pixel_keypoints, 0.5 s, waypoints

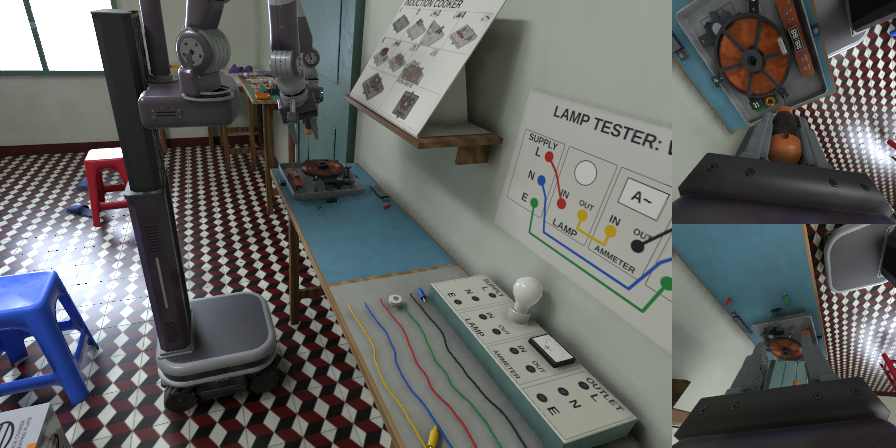R -87 -250 1127, 14 60 79, -97 24 0, 48. L -102 -389 1499, -5 87 49, -96 -18 23, 33. Base. Camera 603, 5 -87 -49

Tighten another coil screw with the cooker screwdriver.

R459314500480363500457371500 L473297500472344508473348493 B500500500
